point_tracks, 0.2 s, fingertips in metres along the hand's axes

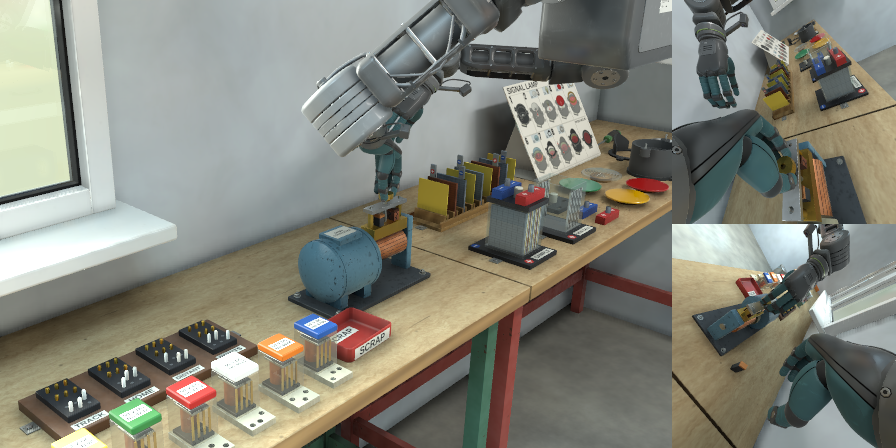R 133 -193 1793, -37 78 50, -54 25 -80, 46, tips 15 16 124, 21 77 125, 4 77 125, -12 78 122. L 106 -65 1592, 0 93 36, -38 33 -86, 22, tips 15 -28 124, 21 -65 125, 4 -66 125, -12 -61 122. Base. Camera 707, 2 -93 -36
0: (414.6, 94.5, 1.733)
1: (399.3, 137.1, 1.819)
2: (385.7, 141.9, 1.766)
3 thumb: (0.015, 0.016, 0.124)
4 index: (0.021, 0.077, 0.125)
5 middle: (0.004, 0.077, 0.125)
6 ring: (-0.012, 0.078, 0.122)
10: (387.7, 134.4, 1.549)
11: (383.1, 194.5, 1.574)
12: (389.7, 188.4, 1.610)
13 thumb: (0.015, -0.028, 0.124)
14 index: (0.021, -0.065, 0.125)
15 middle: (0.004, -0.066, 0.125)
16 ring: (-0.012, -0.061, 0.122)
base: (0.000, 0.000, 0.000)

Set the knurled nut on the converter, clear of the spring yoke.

0: (414.4, 94.2, 1.733)
1: (399.1, 136.8, 1.820)
2: (385.5, 141.6, 1.767)
4 index: (0.021, 0.078, 0.125)
10: (387.8, 133.8, 1.548)
11: (386.2, 192.8, 1.579)
12: (386.7, 188.6, 1.604)
13 thumb: (0.017, -0.043, 0.120)
14 index: (0.020, -0.056, 0.123)
15 middle: (0.004, -0.061, 0.123)
